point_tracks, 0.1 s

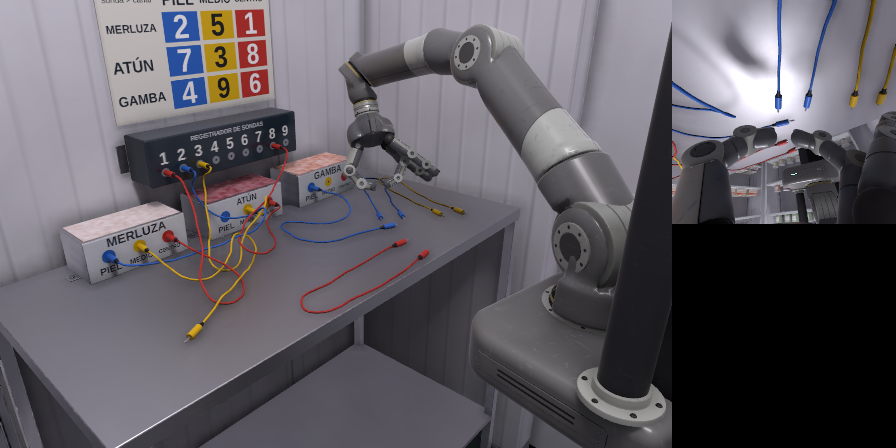R 105 -86 1237, 17 98 -6, 98 -17 5, 16, tips 0 -21 158, 30 123 159, 0 19 160, -30 125 157. Base. Camera 475, -2 -92 -39
0: (370.5, 137.0, 1.244)
1: (372.0, 187.9, 1.236)
2: (387.1, 185.3, 1.238)
3: (0.000, -0.021, 0.158)
4: (0.030, 0.123, 0.159)
5: (0.000, 0.019, 0.160)
6: (-0.030, 0.125, 0.157)
base: (0.000, 0.000, 0.000)

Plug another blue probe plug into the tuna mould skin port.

0: (370.7, 145.1, 1.256)
1: (371.9, 195.5, 1.247)
2: (386.8, 193.0, 1.248)
4: (0.030, 0.125, 0.157)
6: (-0.030, 0.125, 0.156)
